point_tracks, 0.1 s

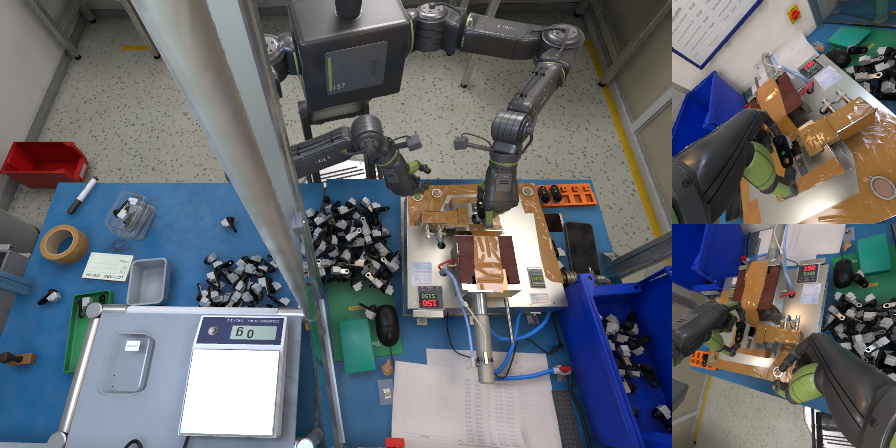R 224 -116 935, 74 -16 65, 3 98 21, 6, tips 15 32 125, 15 61 125, 6 44 74, -10 41 66, -22 39 60. L 363 -34 945, 3 38 92, 1 -92 38, 34, tips 15 -13 112, 15 -79 110, 6 -44 64, -10 -42 58, -22 -41 52. Base. Camera 1014, -3 -41 -91
0: (394.5, 180.6, 0.856)
1: (425.5, 171.1, 0.932)
2: (425.3, 181.5, 0.937)
3: (0.015, 0.032, 0.125)
4: (0.015, 0.061, 0.125)
5: (0.006, 0.044, 0.074)
6: (-0.010, 0.041, 0.066)
7: (-0.022, 0.039, 0.060)
10: (497.6, 186.9, 0.834)
11: (478.6, 199.9, 0.955)
12: (481.6, 219.4, 0.935)
13: (0.015, -0.013, 0.112)
14: (0.015, -0.079, 0.110)
15: (0.006, -0.044, 0.064)
16: (-0.010, -0.042, 0.058)
17: (-0.022, -0.041, 0.052)
base: (0.000, 0.000, 0.000)

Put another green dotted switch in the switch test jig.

0: (393.4, 180.0, 0.868)
1: (422.5, 172.0, 0.948)
2: (423.5, 182.1, 0.950)
4: (0.015, 0.062, 0.125)
6: (-0.010, 0.040, 0.065)
7: (-0.021, 0.039, 0.060)
10: (496.9, 187.6, 0.839)
11: (478.6, 203.3, 0.957)
12: (480.8, 217.2, 0.942)
13: (0.015, -0.017, 0.111)
14: (0.016, -0.075, 0.109)
16: (-0.010, -0.041, 0.058)
17: (-0.021, -0.041, 0.052)
